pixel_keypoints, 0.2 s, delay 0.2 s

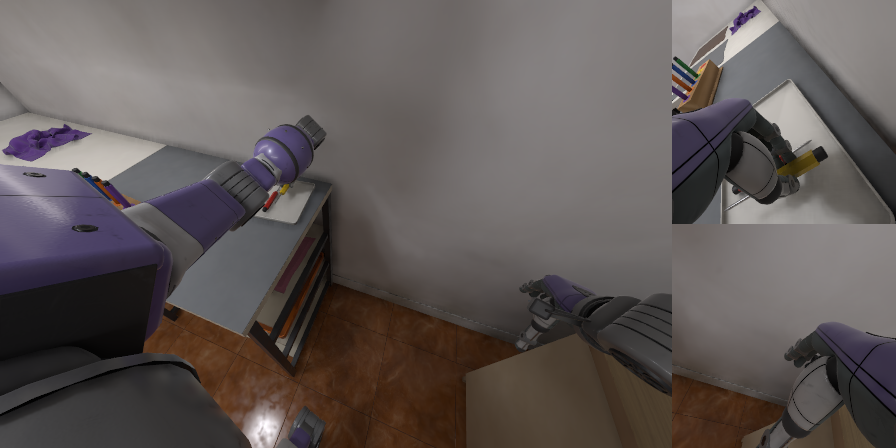R 344 165 405, 0 66 75, 57 -62 54, 96, tips 15 -12 123, 21 106 124, 4 106 125, -13 107 122. L -166 -138 756, 0 66 75, 96 20 -17, 13, tips 15 -32 124, 23 -59 126, 6 -60 125, -10 -42 56. Base. Head 34 49. Camera 1328, 0 -66 -75

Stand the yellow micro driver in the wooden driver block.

R742589499 L443372412453427423447425423t502483494i499509496m500508497r500499499 B500500500 E500500
